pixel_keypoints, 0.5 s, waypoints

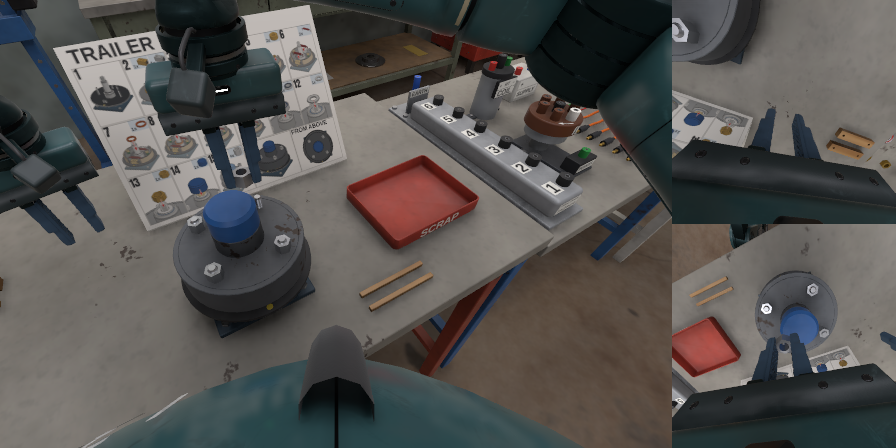R -108 -59 374, 0 68 73, -93 26 -24, 18. L -337 5 430, 1 67 75, -78 47 -42, 25. Base. Camera 451, 0 -66 -75

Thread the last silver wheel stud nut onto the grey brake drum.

R395302732428422685404434684 L178392500 B500500500
